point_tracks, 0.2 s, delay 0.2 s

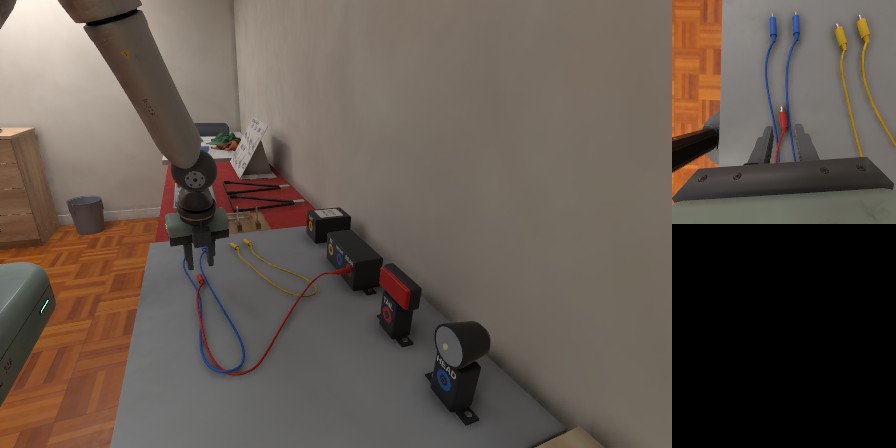R -293 81 744, -18 80 58, 86 -15 48, 30. Base. Camera 424, 4 -93 -37
0: (196.5, 215.5, 0.674)
1: (186.9, 262.8, 0.732)
2: (211.3, 258.1, 0.756)
base: (0.000, 0.000, 0.000)

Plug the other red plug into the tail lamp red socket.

0: (196.9, 225.1, 0.687)
1: (187.3, 270.9, 0.744)
2: (211.3, 266.0, 0.768)
